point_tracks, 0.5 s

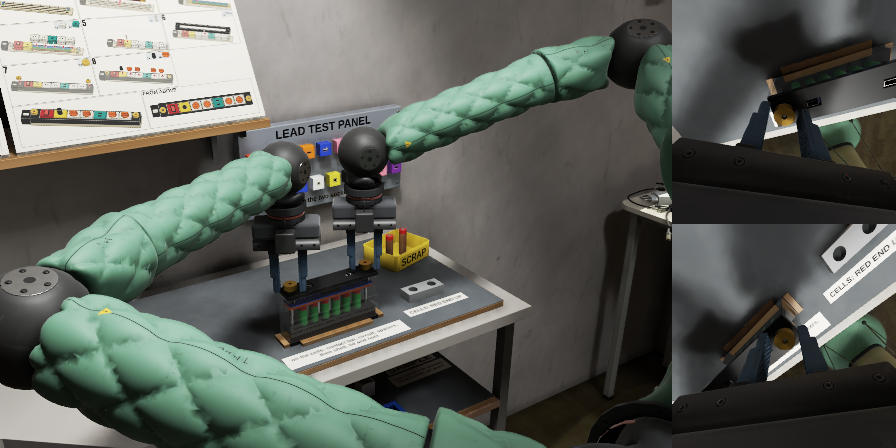R 53 69 1201, 3 92 39, 100 -1 -3, 33. L -80 103 1131, 2 92 39, 100 -2 -1, 33. Camera 656, -3 -92 -39
0: (363.1, 199.6, 1.155)
1: (349.1, 261.1, 1.202)
2: (378.2, 260.8, 1.200)
10: (285.1, 218.4, 1.084)
11: (304.3, 282.4, 1.130)
12: (273.4, 283.1, 1.131)

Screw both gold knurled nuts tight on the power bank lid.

0: (363.4, 199.6, 1.155)
1: (357.2, 266.7, 1.180)
2: (370.8, 255.4, 1.222)
10: (285.3, 218.2, 1.085)
11: (297.4, 276.2, 1.153)
12: (280.7, 289.2, 1.110)
